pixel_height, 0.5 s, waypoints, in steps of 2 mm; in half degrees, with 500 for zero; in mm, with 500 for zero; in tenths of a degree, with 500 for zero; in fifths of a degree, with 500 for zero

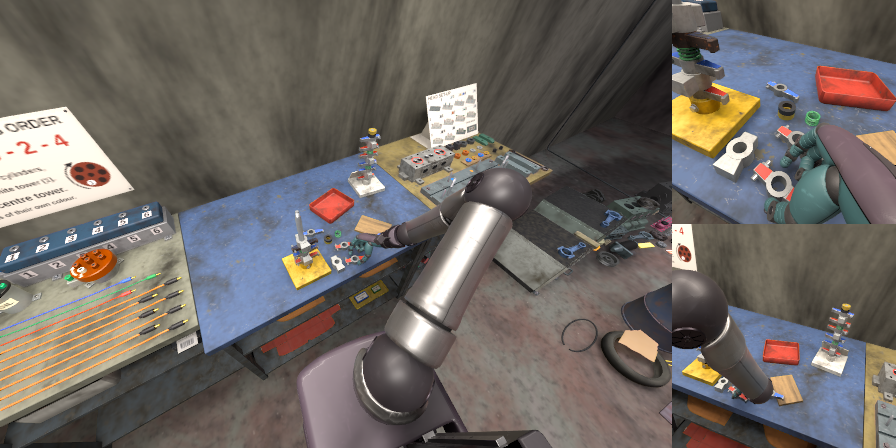R 74 763 509, -41 86 -29, -58 0 82, 24, tips 15 20 124, 15 74 126, 6 43 74, -10 40 65, -22 40 58. Base. Head -19 48. Camera 1638, 0 75 66, 100 0 0

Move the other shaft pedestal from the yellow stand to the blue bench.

R328227517500509499527t500482500i500518500m500500501r500500501l501499502 E500500
